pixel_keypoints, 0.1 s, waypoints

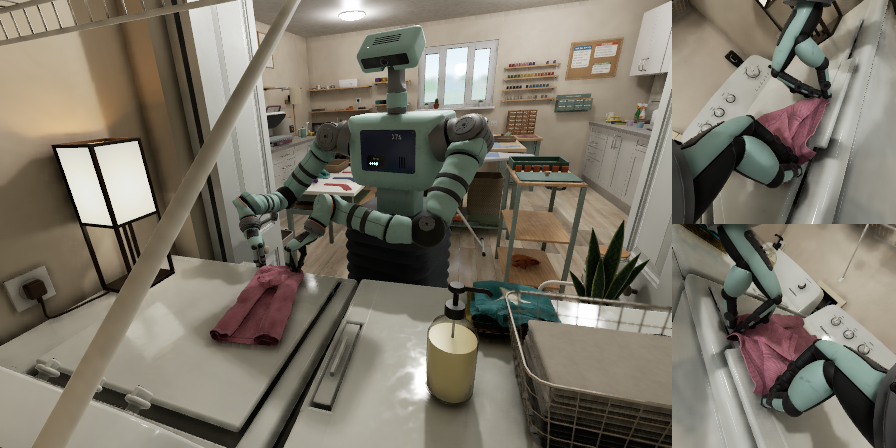R -217 123 966, 19 96 19, 17 16 -97, 0, tips 15 17 105, 16 26 98, 4 31 102. L -119 129 941, -7 96 26, 78 -11 62, 0, tips 14 -25 104, 18 -37 104, 4 -39 103. Base. Camera 470, -6 -93 -35

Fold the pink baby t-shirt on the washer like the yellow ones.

R417501497427558496426561496t501530491i500499499m500500500 L461505498460563495457564501t502475490i498512493m500505498 B500500500
